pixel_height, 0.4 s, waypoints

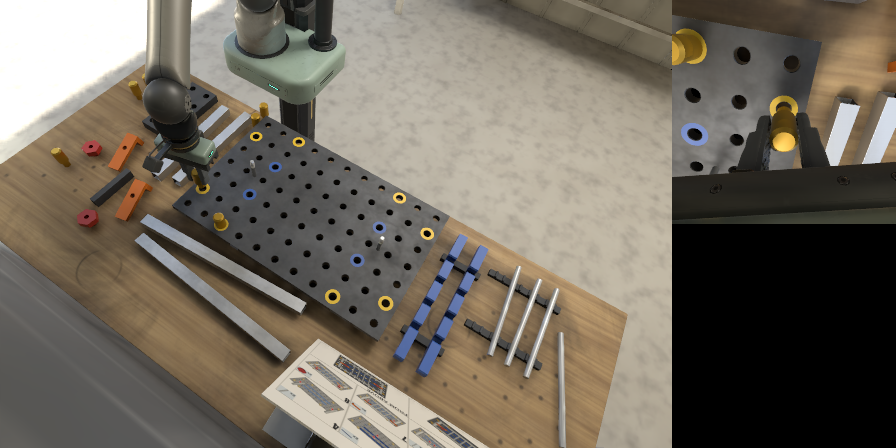R -263 721 514, -1 100 0, -95 -1 31, 23. Base. Camera 807, 6 87 49, 100 -7 0

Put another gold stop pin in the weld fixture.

R198177083500499500478
